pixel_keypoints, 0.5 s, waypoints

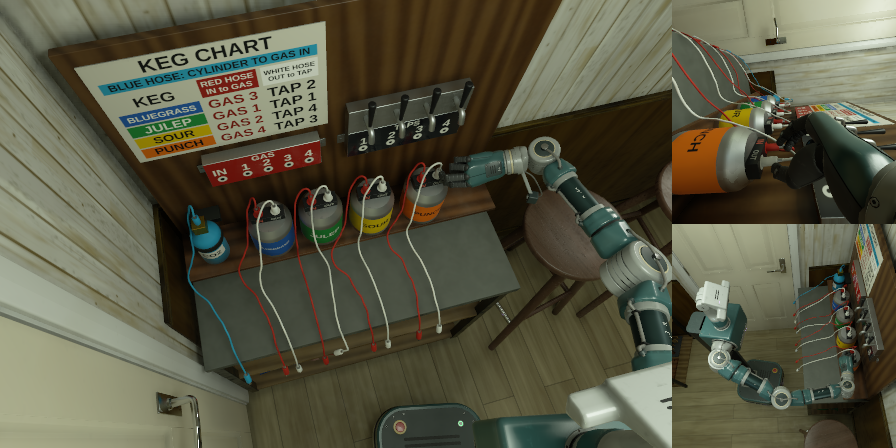R 291 -128 1176, -63 -13 76, -73 41 -54, 26, tips 15 26 124, 24 67 125, 6 67 125, -10 40 66, -22 39 60. Base. Camera 2057, 0 -42 -91

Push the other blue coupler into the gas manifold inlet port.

R702472452660458458648471453t500499500i500500500m501500500r500500499l500500500 B500500500
